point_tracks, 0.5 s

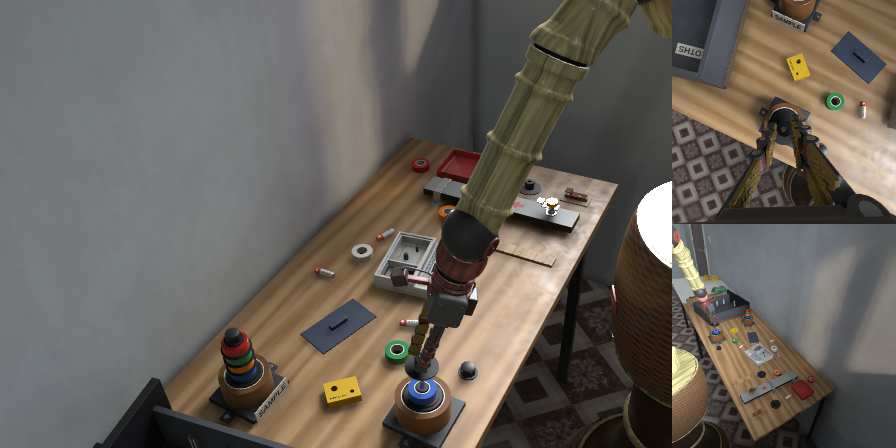R 150 225 1178, -17 76 63, 10 -62 78, 22. Base. Camera 1082, -11 -78 -61
0: (440.7, 306.4, 1.102)
1: (422.3, 363.9, 1.161)
2: (422.3, 344.9, 1.194)
base: (0.000, 0.000, 0.000)

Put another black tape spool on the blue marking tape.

0: (441.0, 327.3, 1.132)
1: (422.9, 380.4, 1.194)
2: (422.8, 365.3, 1.220)
